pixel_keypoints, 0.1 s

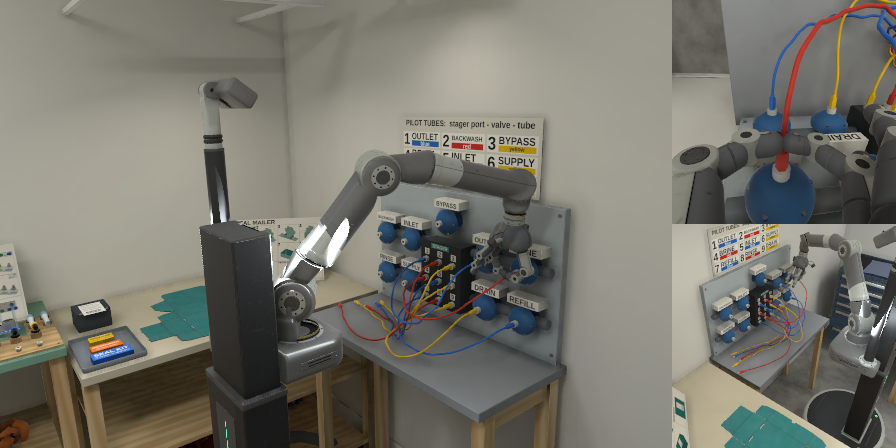R 492 155 1539, 1 92 39, -58 -31 75, 0, tips 0 -12 157, 30 94 176, 0 7 161, -30 95 176. Base. Camera 810, -4 -97 -23

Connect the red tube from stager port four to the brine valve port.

R672522499671582497663576501t500499498i500520489m500500496r500519489 B500500500
